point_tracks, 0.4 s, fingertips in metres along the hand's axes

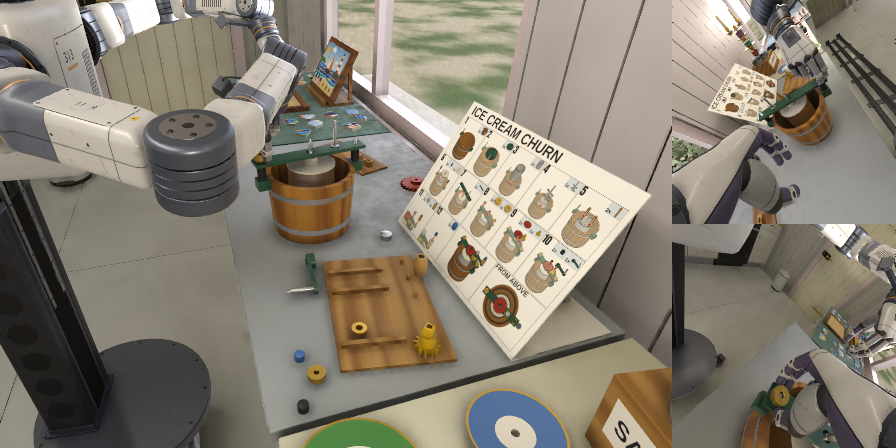R -155 -144 928, 1 85 53, -50 -45 74, 28, tips 9 26 124, 24 68 125, 7 69 125, -10 40 62, -21 39 56. L -146 -321 1128, 0 85 53, -61 -42 67, 35, tips 15 -22 125, 24 -72 126, 6 -71 125, -10 -40 66, -21 -39 60. Base. Camera 1341, 0 -85 -53
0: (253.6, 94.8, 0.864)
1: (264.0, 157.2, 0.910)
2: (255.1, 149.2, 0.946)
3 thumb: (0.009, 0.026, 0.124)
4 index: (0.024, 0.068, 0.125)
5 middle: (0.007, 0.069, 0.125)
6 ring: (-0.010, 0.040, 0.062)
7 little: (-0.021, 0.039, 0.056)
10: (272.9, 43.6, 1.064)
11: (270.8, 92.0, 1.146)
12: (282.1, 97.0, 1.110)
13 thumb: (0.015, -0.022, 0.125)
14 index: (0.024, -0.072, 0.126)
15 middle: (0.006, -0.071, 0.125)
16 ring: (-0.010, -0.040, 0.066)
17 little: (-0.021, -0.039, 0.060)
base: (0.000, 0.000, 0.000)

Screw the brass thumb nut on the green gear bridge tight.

0: (253.4, 94.7, 0.864)
1: (263.3, 154.5, 0.921)
2: (254.8, 151.4, 0.935)
3 thumb: (0.016, 0.044, 0.119)
4 index: (0.023, 0.061, 0.123)
5 middle: (0.006, 0.058, 0.122)
6 ring: (-0.010, 0.040, 0.064)
7 little: (-0.021, 0.039, 0.058)
10: (272.8, 43.6, 1.064)
11: (270.7, 91.9, 1.146)
12: (282.0, 97.0, 1.110)
14 index: (0.024, -0.071, 0.126)
